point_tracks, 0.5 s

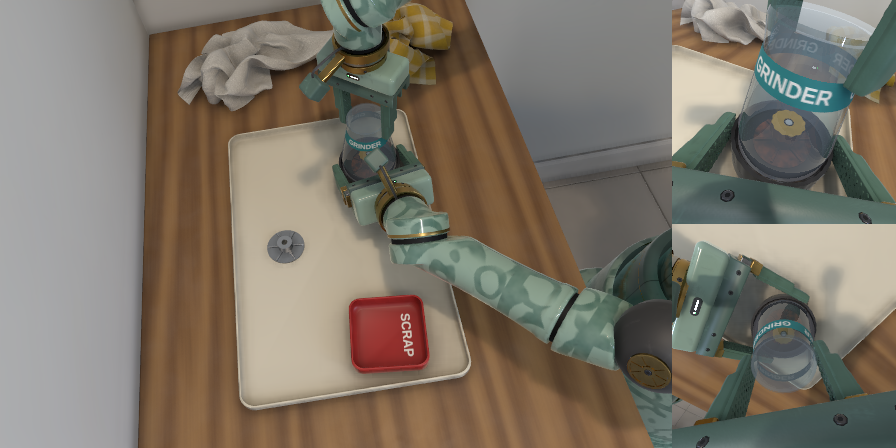R 43 -146 848, 9 53 85, -86 -39 33, 57. L 53 -94 921, -25 -53 81, 95 -31 9, 94. Base. Camera 766, -9 -53 -84
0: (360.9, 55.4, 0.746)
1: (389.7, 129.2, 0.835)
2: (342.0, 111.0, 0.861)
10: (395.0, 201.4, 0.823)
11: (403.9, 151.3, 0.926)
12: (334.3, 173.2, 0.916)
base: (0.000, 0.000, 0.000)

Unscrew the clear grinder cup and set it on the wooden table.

0: (362.2, 42.0, 0.729)
1: (387.9, 118.2, 0.818)
2: (346.1, 101.3, 0.842)
10: (395.2, 201.3, 0.823)
11: (401.0, 152.0, 0.925)
12: (337.6, 172.0, 0.915)
